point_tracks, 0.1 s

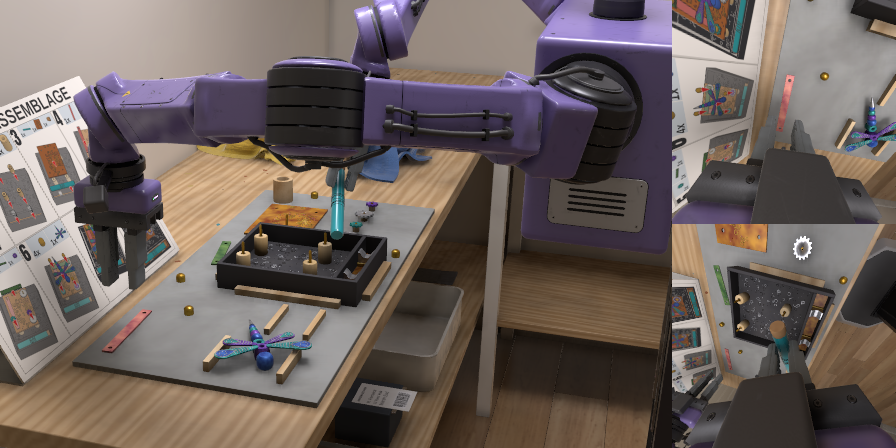R 7 -63 1391, -26 94 24, 96 22 18, 16. L -265 64 1236, -2 93 36, 97 10 -22, 25. Base. Camera 597, 1 -93 -36
0: (362.8, 95.2, 1.362)
1: (327.7, 175.1, 1.387)
2: (352.6, 181.0, 1.394)
10: (116.3, 182.7, 1.192)
11: (139.1, 276.1, 1.231)
12: (105.8, 271.9, 1.241)
base: (0.000, 0.000, 0.000)

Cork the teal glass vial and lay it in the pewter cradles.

0: (362.7, 98.9, 1.388)
1: (338.1, 181.9, 1.398)
2: (360.3, 185.5, 1.394)
10: (116.6, 182.4, 1.193)
11: (139.4, 275.7, 1.231)
12: (106.1, 271.6, 1.241)
